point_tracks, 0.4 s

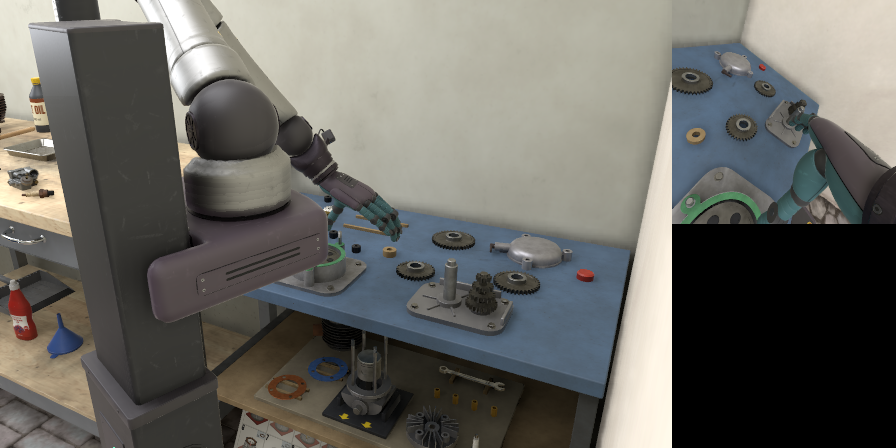R 53 16 1145, 12 89 45, 92 7 -38, 96, tips 15 -27 114, 21 121 114, 4 121 116, -12 122 112, -28 118 91. Base. Camera 572, -1 -92 -38
0: (355.0, 175.7, 1.091)
1: (334.6, 229.0, 1.167)
2: (389.1, 233.2, 1.123)
3: (0.015, -0.027, 0.114)
4: (0.021, 0.121, 0.114)
5: (0.004, 0.121, 0.116)
6: (-0.012, 0.122, 0.112)
7: (-0.028, 0.118, 0.091)
base: (0.000, 0.000, 0.000)

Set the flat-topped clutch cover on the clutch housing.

0: (383.3, 161.0, 1.098)
1: (359.5, 215.8, 1.169)
2: (416.1, 217.6, 1.135)
4: (0.022, 0.121, 0.114)
6: (-0.013, 0.121, 0.112)
